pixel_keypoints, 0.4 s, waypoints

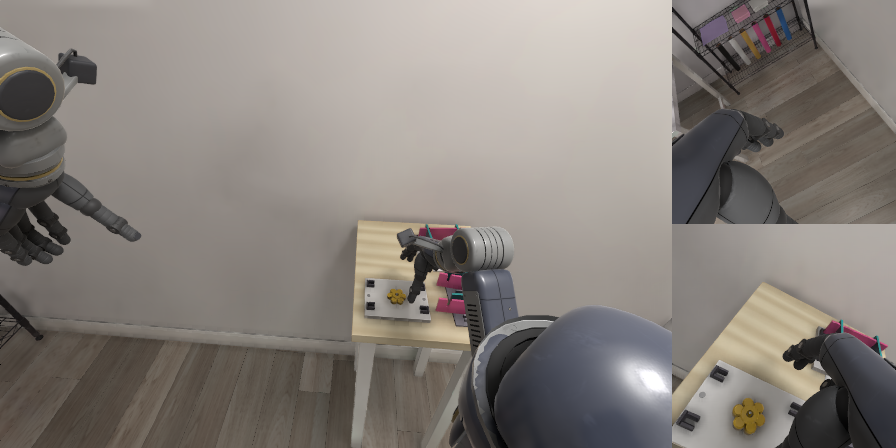R 161 113 691, -25 73 63, 9 -63 77, 96, tips 15 -12 123, 24 106 124, 6 106 125, -10 40 66, -22 39 59. L -322 18 419, 22 64 74, 97 -9 -21, 96, tips 15 12 123, 21 -106 124, 4 -106 125, -13 -107 122, -28 -104 102. Base. Camera 608, 0 -79 -62

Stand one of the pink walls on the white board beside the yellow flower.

R598517489582598514578558472t499527501i500475501m500478500r500500500l500500500 L168415499294513500224524500 B500500500
